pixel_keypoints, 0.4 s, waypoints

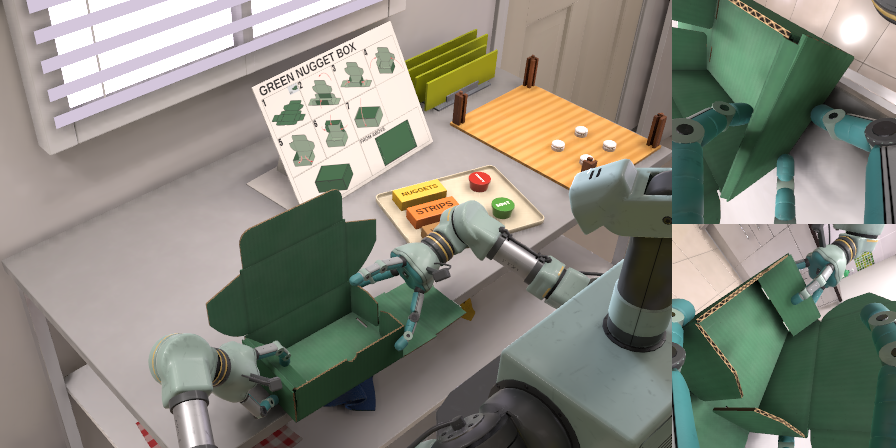R 55 142 1530, -76 59 -26, -64 -75 16, 142, tips 0 -88 143, 69 40 147, -86 53 134. L -114 258 1469, 46 26 85, 21 90 -38, 58, tips 0 35 146, 33 -19 146, -33 -17 147. Base. Camera 1164, 0 -78 -63

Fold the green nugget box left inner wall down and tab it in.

R580560501559676500500570500t500503501i499499500m505494504 L391716499432737507430720492t500475493i468518488m531516489 B500500500
